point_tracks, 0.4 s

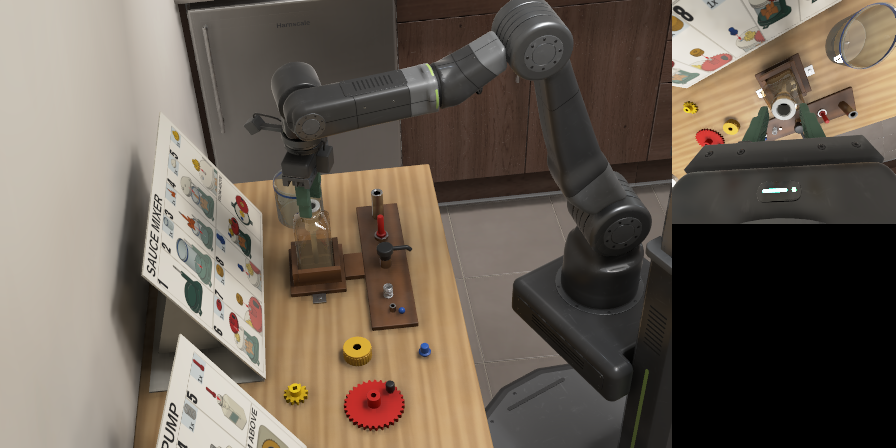R -44 -40 1734, 7 75 66, 27 -65 71, 44. Base. Camera 1278, -7 -75 -66
0: (302.9, 143.6, 1.656)
1: (303.7, 211.8, 1.711)
2: (314.7, 188.2, 1.757)
base: (0.000, 0.000, 0.000)

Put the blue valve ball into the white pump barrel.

0: (303.6, 138.4, 1.645)
1: (306.0, 203.8, 1.708)
2: (313.9, 186.9, 1.740)
